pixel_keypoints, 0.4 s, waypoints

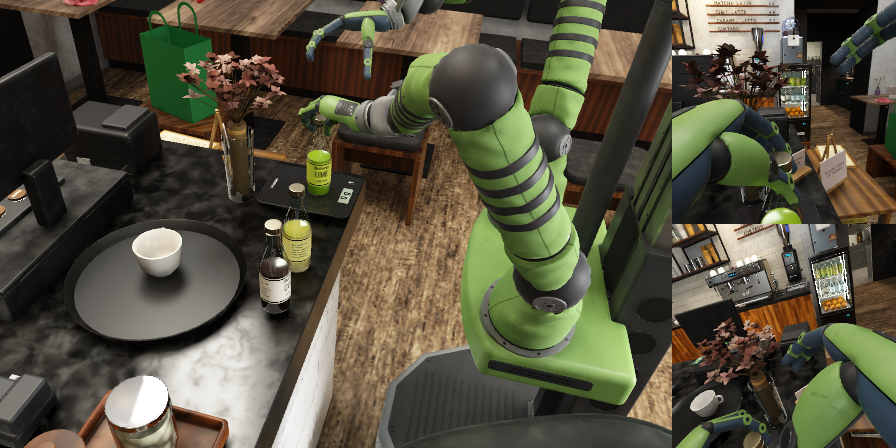R 7 -347 1217, -42 90 -14, -89 -39 23, 118, tips 15 -28 141, 23 110 144, 6 110 144. L -26 -212 1239, -31 21 93, 89 41 20, 18, tips 14 -29 147, 23 -60 143, 5 -63 145. Camera 772, 4 -79 -61

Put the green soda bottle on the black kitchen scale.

R525191500531276500474245500 L504323500496363501479349500t500504500i500497500m500497499
